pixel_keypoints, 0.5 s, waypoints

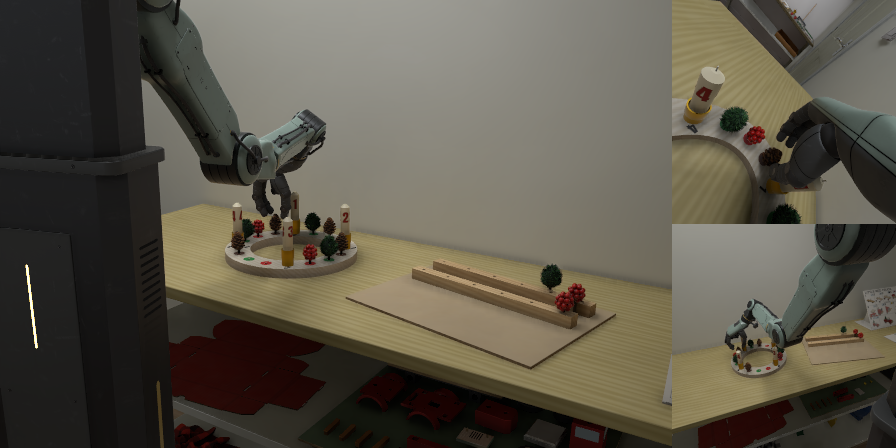R -157 -34 1719, 7 91 40, -78 -20 60, 40, tips 20 26 149, 31 86 151, 8 86 150, -13 49 79. Base. Camera 506, 1 -96 -26

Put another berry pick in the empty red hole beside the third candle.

R450374464464447459449439469t500499500i500502500m500500500r500500500 B500500499
